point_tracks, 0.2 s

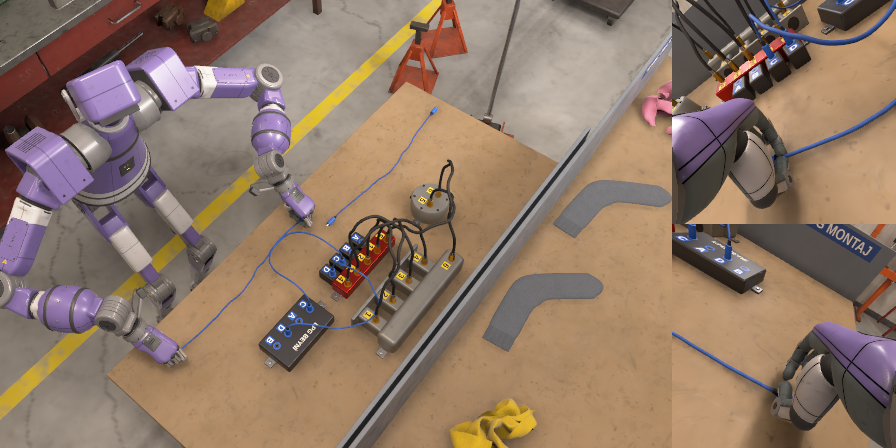R -424 341 1716, 12 44 89, 81 48 -34, 0, tips 18 37 103, 19 57 104, 6 44 72, -10 40 64. L -107 -3 1962, 2 54 84, -82 -47 33, 0, tips 17 -39 104, 19 -54 107, 6 -45 63, -10 -42 56. Base. Camera 1639, -3 -55 -84
0: (158.1, 339.5, 1.609)
1: (171.7, 350.1, 1.719)
2: (177.2, 354.2, 1.712)
3: (0.018, 0.037, 0.103)
4: (0.019, 0.057, 0.104)
5: (0.006, 0.044, 0.072)
6: (-0.010, 0.040, 0.064)
10: (296.8, 199.3, 1.862)
11: (297.0, 220.6, 1.965)
12: (302.3, 223.7, 1.959)
13: (0.017, -0.039, 0.104)
14: (0.019, -0.054, 0.107)
15: (0.006, -0.045, 0.063)
16: (-0.010, -0.042, 0.056)
base: (0.000, 0.000, 0.000)

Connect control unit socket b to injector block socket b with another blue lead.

0: (159.6, 342.0, 1.627)
1: (172.4, 350.8, 1.739)
2: (180.3, 356.9, 1.729)
3: (0.017, 0.030, 0.106)
4: (0.017, 0.064, 0.108)
5: (0.006, 0.044, 0.075)
6: (-0.010, 0.040, 0.067)
10: (296.8, 199.3, 1.861)
11: (296.9, 220.5, 1.965)
12: (302.3, 223.8, 1.959)
13: (0.021, -0.059, 0.092)
14: (0.023, -0.035, 0.093)
